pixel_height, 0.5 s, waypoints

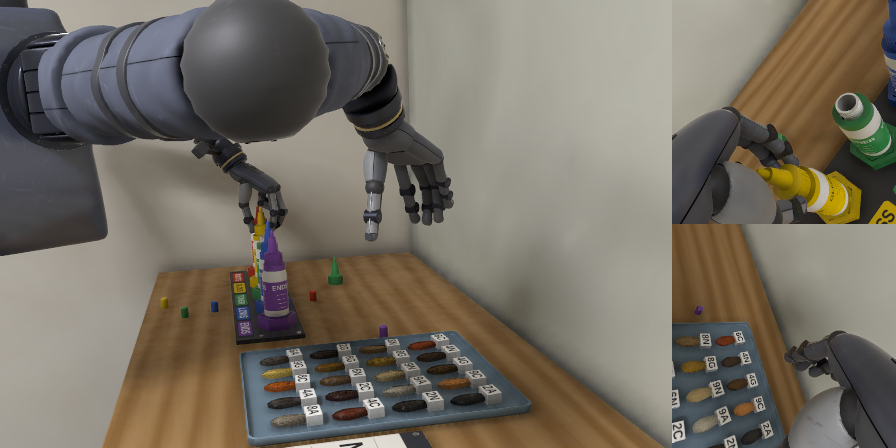R 68 158 856, 0 100 0, 57 0 82, 96, tips 15 -12 123, 21 106 124, 4 106 125, -13 107 122, -28 104 102. L -166 261 1437, 0 100 0, -97 0 23, 22, tips 16 -28 125, 24 -66 126, 6 -65 125, -10 -42 56, -22 -42 51. Base. Camera 395, -1 18 98, 100 5 0

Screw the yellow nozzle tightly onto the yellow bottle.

R396222237 L261226133499609500485t502480494i498512497m500508497r500500500l500500500
